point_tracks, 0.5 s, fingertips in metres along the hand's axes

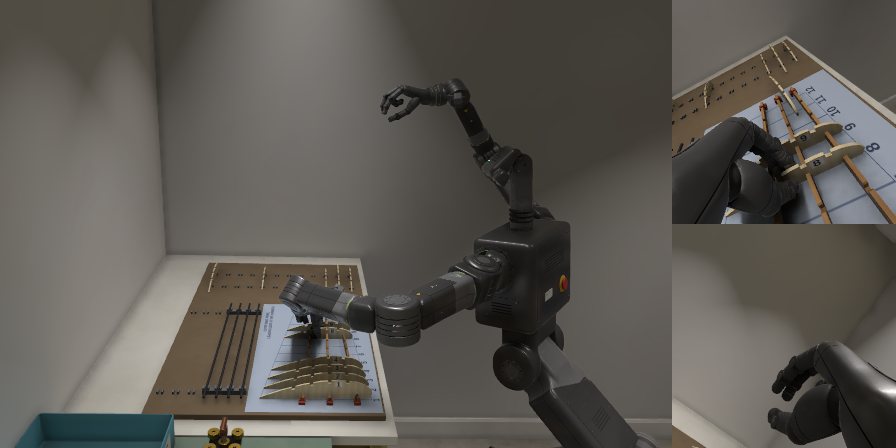R 158 -329 1770, -72 69 10, -67 -66 -34, 14, tips 15 32 125, 23 62 125, 7 61 125, -10 40 66, -22 40 59. L -49 297 1633, 20 89 42, 5 42 -91, 2, tips 16 -37 124, 24 -55 126, 7 -55 125, -10 -43 56, -22 -42 51. Base. Camera 820, 4 -95 -31
0: (417.4, 84.6, 1.758)
1: (391.6, 117.2, 1.776)
2: (384.2, 108.9, 1.764)
3 thumb: (0.015, 0.032, 0.125)
4 index: (0.023, 0.062, 0.125)
5 middle: (0.007, 0.061, 0.125)
6 ring: (-0.010, 0.040, 0.066)
7 little: (-0.022, 0.040, 0.059)
10: (308.0, 294.2, 1.583)
11: (317.4, 333.0, 1.623)
12: (317.3, 328.3, 1.643)
13 thumb: (0.016, -0.037, 0.124)
14 index: (0.024, -0.055, 0.126)
15 middle: (0.007, -0.055, 0.125)
16 ring: (-0.010, -0.043, 0.056)
17 little: (-0.022, -0.042, 0.051)
base: (0.000, 0.000, 0.000)

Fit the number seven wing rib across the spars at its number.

0: (417.6, 84.6, 1.758)
1: (391.8, 117.2, 1.776)
2: (384.4, 108.8, 1.764)
3 thumb: (0.015, 0.032, 0.124)
6 ring: (-0.010, 0.041, 0.065)
7 little: (-0.021, 0.040, 0.059)
10: (308.5, 291.0, 1.580)
11: (317.8, 331.3, 1.614)
12: (317.5, 324.0, 1.646)
13 thumb: (0.015, -0.031, 0.124)
14 index: (0.024, -0.062, 0.126)
15 middle: (0.006, -0.061, 0.125)
16 ring: (-0.010, -0.040, 0.062)
17 little: (-0.021, -0.040, 0.057)
